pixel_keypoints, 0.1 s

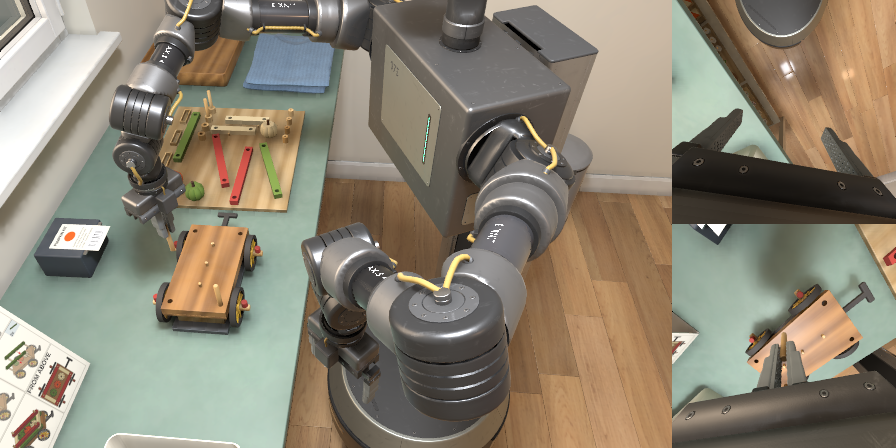R -345 10 1121, 1 69 72, 57 -60 57, 9. L 10 241 909, 0 69 72, 69 52 -50, 110. Base. Camera 1761, 0 -69 -72

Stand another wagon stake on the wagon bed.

R312477459323547464330537460 L506656500 B500500500
